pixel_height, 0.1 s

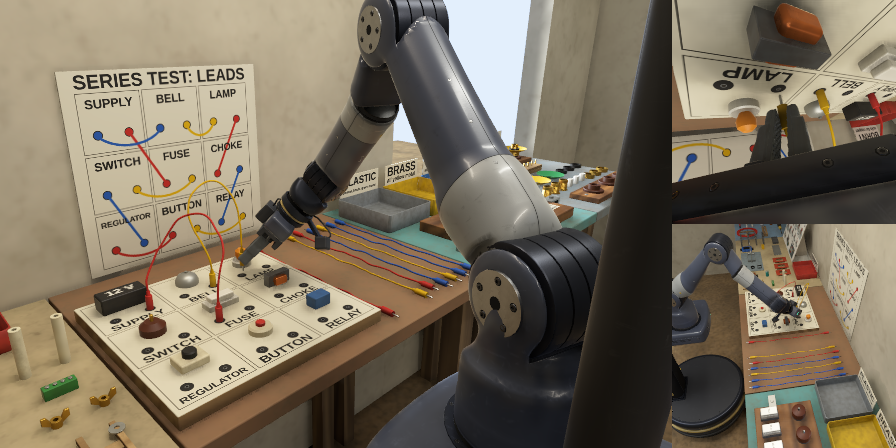R -173 400 912, -70 71 6, -10 -1 -99, 10. Base. Camera 467, 0 34 94, 100 0 0

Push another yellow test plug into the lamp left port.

R246257062501501500490
